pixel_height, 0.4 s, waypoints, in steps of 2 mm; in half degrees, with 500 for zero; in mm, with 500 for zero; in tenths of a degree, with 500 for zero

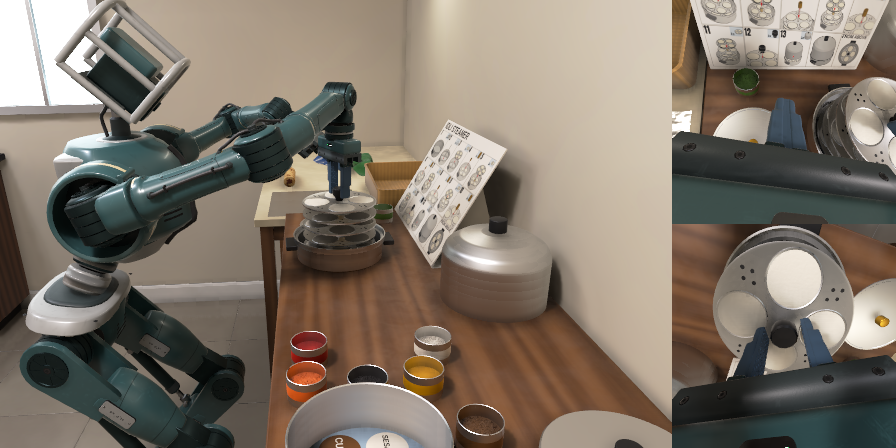R 1 333 1161, -1 100 0, -53 0 85, 39. L 3 317 1349, 76 64 -14, -18 0 -98, 0. Base. Camera 1315, -1 34 94, 100 2 0

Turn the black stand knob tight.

R338189492500500500479 L338164499 B500500500
